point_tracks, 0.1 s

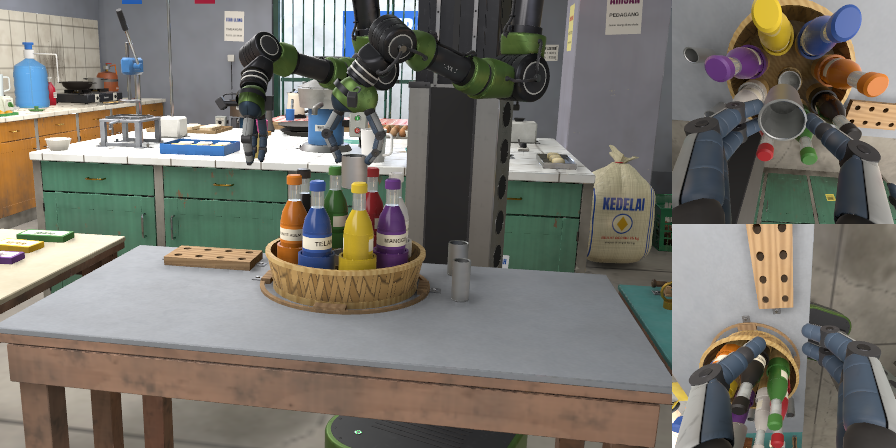R -184 -151 1553, -2 97 22, 14 -22 97, 40, tips 0 -29 145, 12 27 146, -12 28 147. L 36 -135 1384, -1 97 22, -98 -5 17, 43, tips 0 30 145, 12 -30 146, -12 -30 147. Base. Camera 1210, 1 -97 -23
0: (251.6, 100.1, 1.526)
1: (248.7, 156.7, 1.524)
2: (255.5, 153.3, 1.582)
3: (0.000, -0.029, 0.145)
4: (0.012, 0.027, 0.146)
5: (-0.012, 0.028, 0.147)
10: (353.7, 93.1, 1.357)
11: (337.2, 154.3, 1.389)
12: (368.9, 155.3, 1.379)
13: (0.000, 0.030, 0.145)
14: (0.012, -0.030, 0.146)
15: (-0.012, -0.030, 0.147)
base: (0.000, 0.000, 0.000)

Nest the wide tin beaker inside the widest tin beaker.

0: (251.7, 100.1, 1.526)
1: (248.8, 156.6, 1.525)
2: (255.6, 153.3, 1.582)
10: (345.9, 127.3, 1.377)
11: (333.0, 186.7, 1.410)
12: (356.6, 188.1, 1.398)
13: (0.000, 0.017, 0.142)
14: (0.012, -0.020, 0.144)
15: (-0.012, -0.020, 0.145)
